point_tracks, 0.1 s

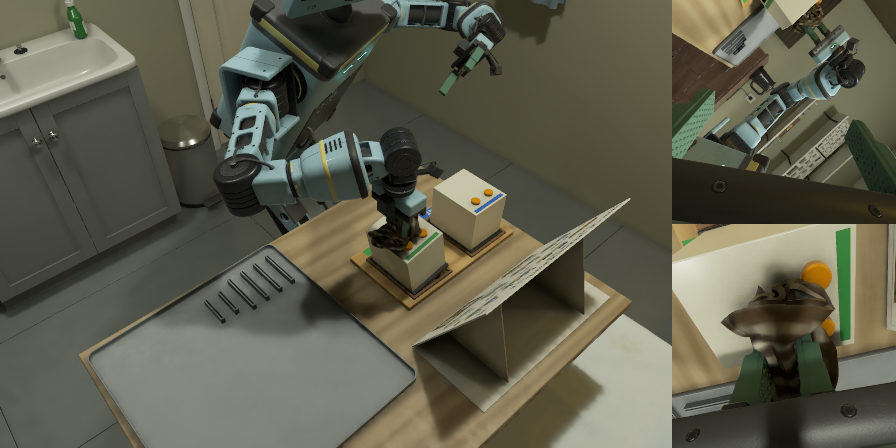R 129 16 1225, 5 72 69, 63 52 -58, 19. L 306 -370 1482, -51 74 -44, 35 -29 -89, 110. Base. Camera 1029, -4 -72 -69
0: (397.9, 186.9, 1.141)
1: (389.9, 225.5, 1.236)
2: (402.8, 235.3, 1.213)
10: (474.4, 49.2, 1.535)
11: (469.3, 64.0, 1.424)
12: (442.0, 90.3, 1.539)
base: (0.000, 0.000, 0.000)

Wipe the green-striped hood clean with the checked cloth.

0: (398.1, 188.8, 1.143)
1: (391.1, 228.2, 1.235)
2: (401.2, 236.0, 1.218)
10: (474.5, 49.4, 1.534)
11: (469.5, 64.3, 1.423)
12: (442.1, 90.4, 1.539)
